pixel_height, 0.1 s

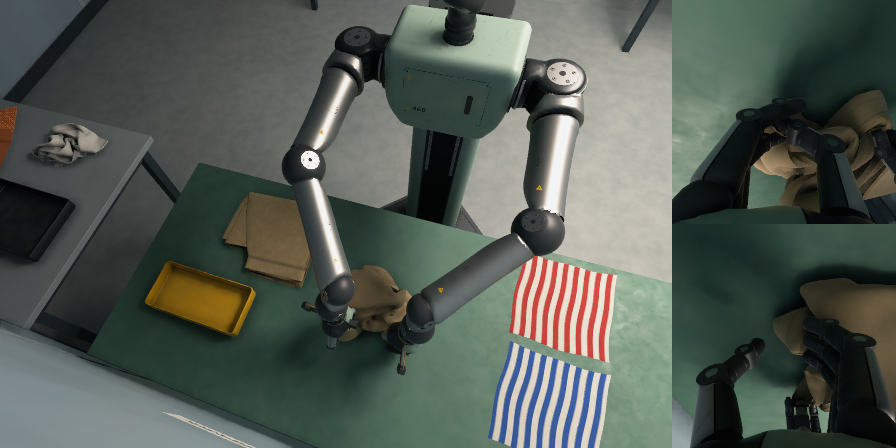R -112 1211 312, -1 100 0, 34 0 94, 44, tips 0 -32 145, 23 30 147, 0 30 147, -23 30 147. L 42 1236 281, -19 98 8, -95 -21 25, 0, tips 0 0 140, 23 14 139, 0 -14 150, -23 -2 142. Base. Camera 1280, -9 88 47, 100 10 0

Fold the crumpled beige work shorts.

R338329065500500500499t500500500i500500500m500500500r500500500 L394341044t500485490i500500500m500525489r500501499 B500500500
